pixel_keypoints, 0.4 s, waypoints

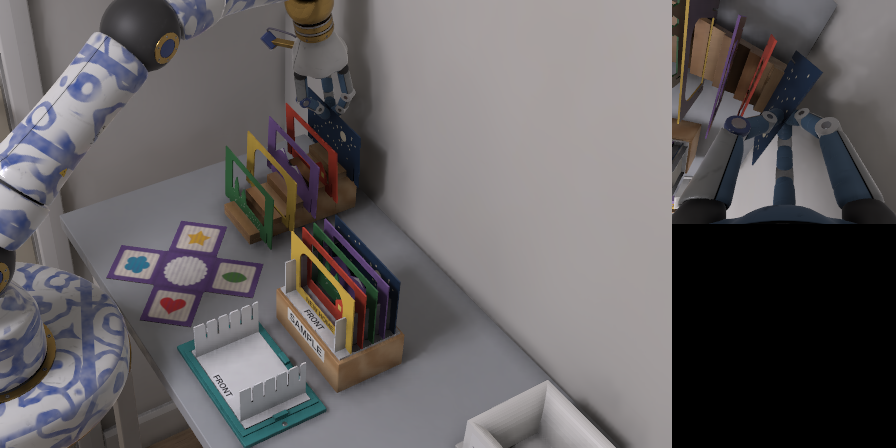R -10 -186 1664, 14 69 71, 84 -46 28, 0, tips 0 -9 146, 6 5 146, -6 5 146. Base. Camera 1888, 4 -76 -65

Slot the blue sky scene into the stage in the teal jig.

R481194475t500512494i488492491m512492491 B500500500
